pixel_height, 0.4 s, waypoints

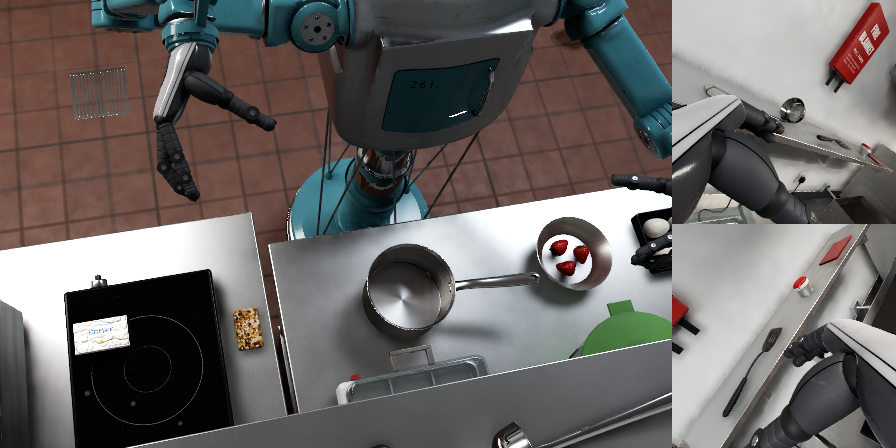R -54 747 371, 69 19 -70, -72 23 -65, 96, tips 15 -12 123, 21 106 124, 4 106 125. L 485 858 360, -98 16 -8, -6 14 99, 96, tips 15 12 123, 21 -106 124, 4 -106 125. Camera 1461, 9 93 36, 100 -9 0

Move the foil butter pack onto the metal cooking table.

R226150729500500500500 L636212617
